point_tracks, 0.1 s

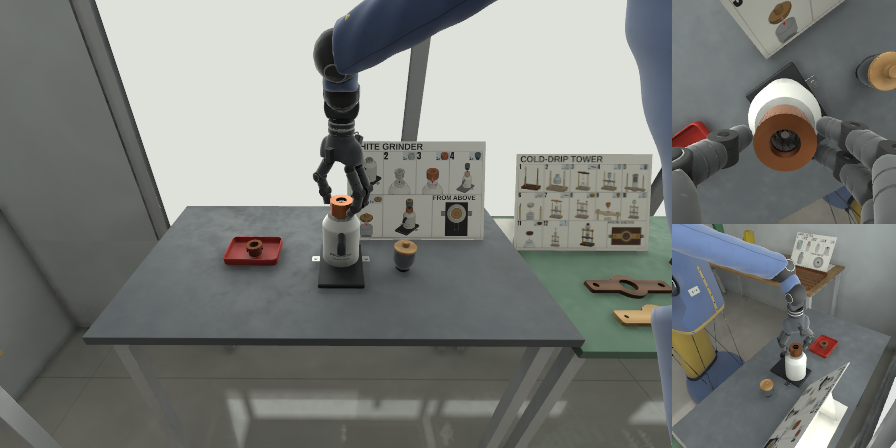R 12 -56 819, 0 84 54, 78 34 -53, 62, tips 0 -43 176, 15 41 178, -15 42 178. Base. Camera 584, 0 -84 -54
0: (340.2, 156.2, 0.754)
1: (327.3, 196.4, 0.841)
2: (352.8, 206.2, 0.798)
3: (0.000, -0.043, 0.176)
4: (0.015, 0.041, 0.178)
5: (-0.015, 0.042, 0.178)
base: (0.000, 0.000, 0.000)

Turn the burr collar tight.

0: (340.6, 156.6, 0.755)
1: (324.6, 199.2, 0.829)
2: (355.9, 203.5, 0.811)
4: (0.015, 0.042, 0.178)
5: (-0.015, 0.043, 0.178)
